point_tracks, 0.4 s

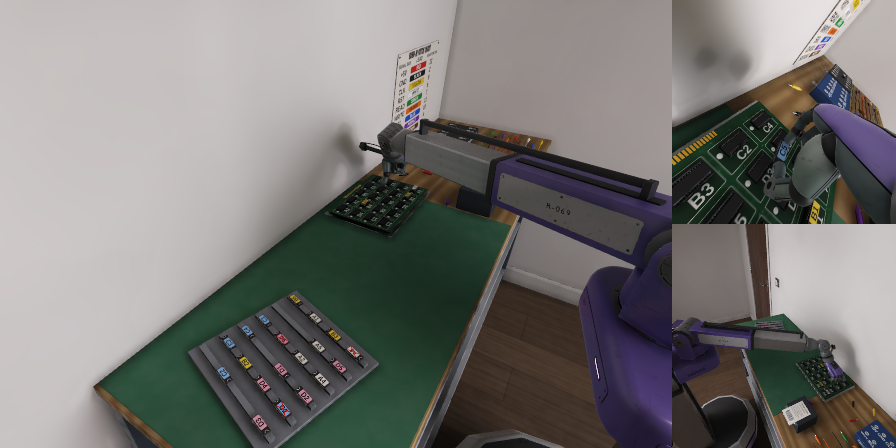R 173 -146 1327, -7 82 57, 35 -52 78, 11, tips 18 25 105, 18 68 106, 7 33 71, -8 29 64, -17 31 57. Base. Camera 654, 2 -83 -55
0: (391.1, 147.2, 1.259)
1: (384.8, 181.9, 1.315)
2: (387.0, 178.1, 1.339)
3: (0.018, 0.025, 0.105)
4: (0.018, 0.068, 0.106)
5: (0.007, 0.033, 0.071)
6: (-0.008, 0.029, 0.064)
7: (-0.017, 0.031, 0.057)
base: (0.000, 0.000, 0.000)

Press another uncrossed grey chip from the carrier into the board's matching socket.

0: (393.4, 146.2, 1.296)
1: (387.3, 179.1, 1.360)
2: (389.8, 176.8, 1.374)
3: (0.018, 0.039, 0.099)
4: (0.020, 0.054, 0.098)
5: (0.007, 0.032, 0.070)
6: (-0.008, 0.029, 0.063)
7: (-0.016, 0.031, 0.057)
